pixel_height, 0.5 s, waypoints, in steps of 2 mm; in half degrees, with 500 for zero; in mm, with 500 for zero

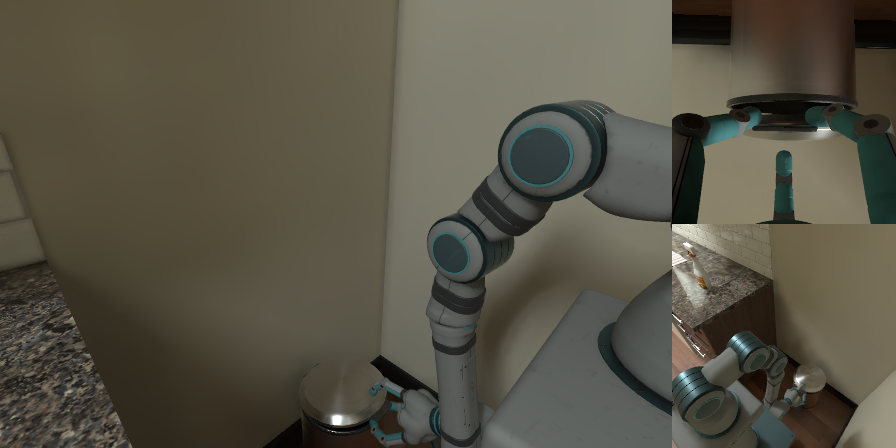R 113 810 679, -61 51 61, -80 -42 -44, 61, tips 0 -40 179, 34 19 179, -36 21 179. Camera 1197, 0 39 92, 100 1 0

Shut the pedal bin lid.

R382415179500501502499t500500500i501501500m501500500
